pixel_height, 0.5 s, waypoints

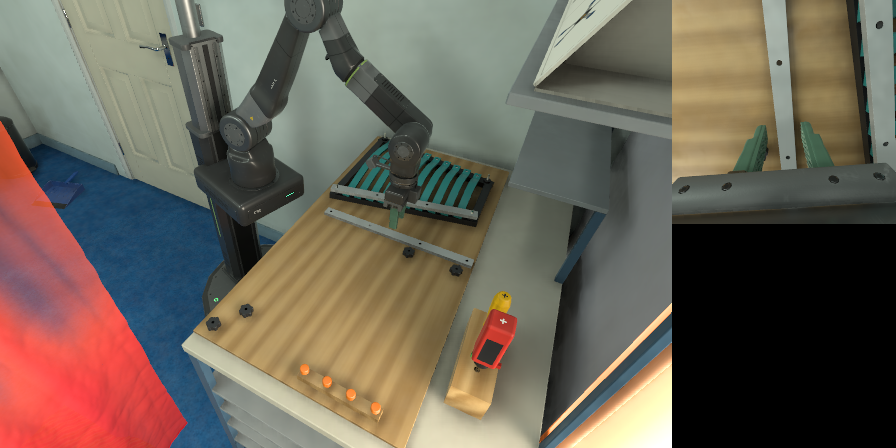R 167 669 764, 0 100 0, 48 0 88, 38. Base. Camera 745, 1 67 74, 100 -1 0

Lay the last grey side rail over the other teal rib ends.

R394232025500500500500 B500500500
